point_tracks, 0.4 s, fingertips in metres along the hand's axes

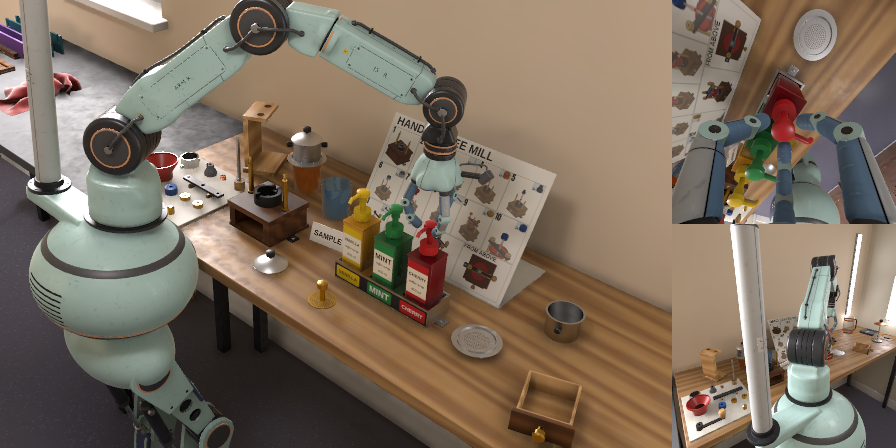R 184 -2 1548, -3 84 54, -69 37 -62, 35, tips 0 -27 146, 21 13 146, -22 13 146. Base. Camera 1036, 3 -85 -53
0: (436.9, 167.0, 1.483)
1: (439.6, 216.7, 1.565)
2: (421.8, 227.3, 1.530)
3 thumb: (0.000, -0.027, 0.146)
4 index: (0.021, 0.013, 0.146)
5 middle: (-0.022, 0.013, 0.146)
base: (0.000, 0.000, 0.000)

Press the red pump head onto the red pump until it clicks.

0: (437.1, 164.6, 1.481)
1: (441.0, 213.8, 1.565)
2: (420.6, 225.9, 1.525)
3 thumb: (0.000, -0.030, 0.146)
4 index: (0.026, 0.015, 0.146)
5 middle: (-0.026, 0.015, 0.146)
